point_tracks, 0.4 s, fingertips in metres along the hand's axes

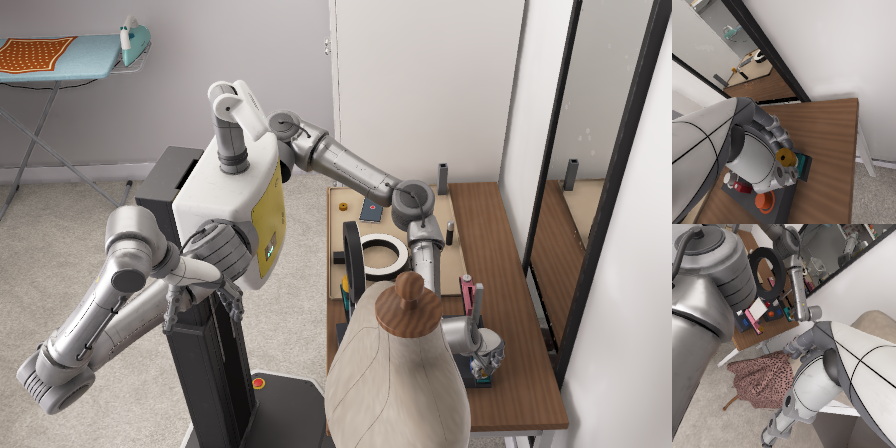R -246 168 1263, -5 88 48, 88 -19 43, 104, tips 9 -10 133, 25 112 135, 7 113 135, -11 113 131. L 354 347 1660, 2 75 66, -74 46 -50, 26, tips 15 -30 134, 25 -70 136, 7 -73 135, -11 -43 71. Base. Camera 1515, -4 -76 -65
0: (196.0, 259.5, 1.206)
1: (165.5, 324.5, 1.236)
2: (231.4, 307.6, 1.290)
3 thumb: (0.009, -0.010, 0.133)
4 index: (0.025, 0.112, 0.135)
5 middle: (0.007, 0.113, 0.135)
6 ring: (-0.011, 0.113, 0.131)
10: (490.2, 336.4, 1.580)
11: (477.6, 374.1, 1.648)
12: (489.7, 363.3, 1.671)
13 thumb: (0.015, -0.030, 0.134)
14 index: (0.025, -0.070, 0.136)
15 middle: (0.007, -0.073, 0.135)
16 ring: (-0.011, -0.043, 0.071)
base: (0.000, 0.000, 0.000)

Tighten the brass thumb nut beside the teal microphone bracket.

0: (196.0, 259.3, 1.206)
1: (165.6, 324.3, 1.236)
2: (231.5, 307.5, 1.290)
10: (490.0, 336.4, 1.581)
11: (475.2, 369.3, 1.659)
12: (491.9, 368.2, 1.661)
13 thumb: (0.015, -0.034, 0.133)
14 index: (0.025, -0.066, 0.135)
15 middle: (0.007, -0.072, 0.134)
16 ring: (-0.011, -0.043, 0.072)
